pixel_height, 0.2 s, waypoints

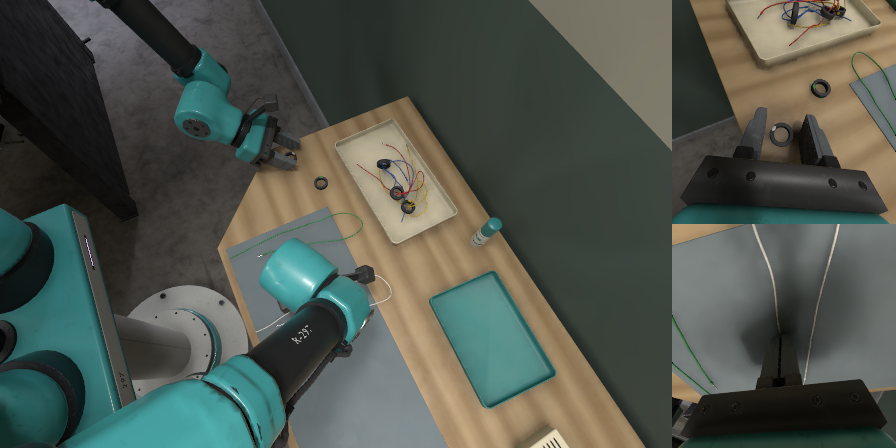R -53 674 122, 2 100 1, 41 0 -91, 1. L -105 666 429, 81 58 -11, -13 0 -99, 41. Camera 686, -1 93 37, 100 1 0

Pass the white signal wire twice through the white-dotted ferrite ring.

R310298010501500500499 L289153021500501500460
